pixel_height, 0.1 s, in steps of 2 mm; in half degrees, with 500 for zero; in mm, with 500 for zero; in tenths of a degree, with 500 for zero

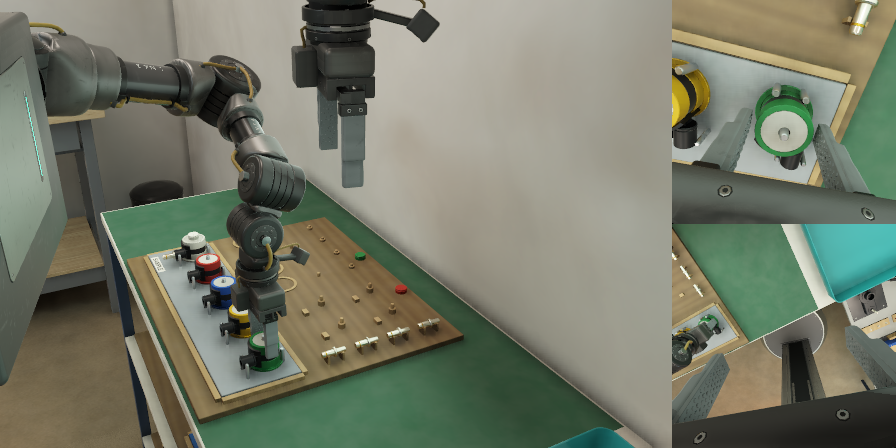R 1 231 673, 0 100 0, 21 0 -98, 110. L -130 654 951, 1 100 1, 45 1 -89, 59. Base. Camera 1539, -1 42 91, 100 1 0

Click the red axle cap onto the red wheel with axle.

R338154654 L265329451500500499500 B500500500
